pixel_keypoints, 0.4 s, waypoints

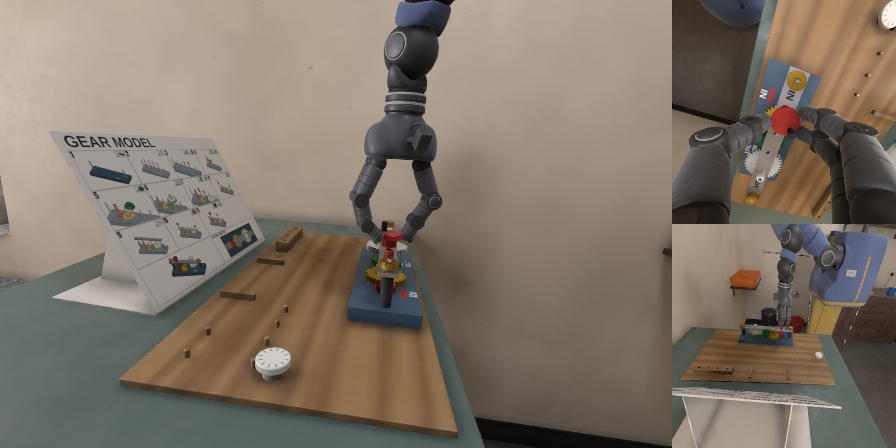R 91 8 537, -6 97 24, -99 -3 -14, 32, tips 0 -27 176, 15 28 178, -15 26 178. Base. Camera 272, 6 -97 -24

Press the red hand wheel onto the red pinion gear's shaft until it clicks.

R562402498565514496544514500t500504499i500497499m500497499 B500501500
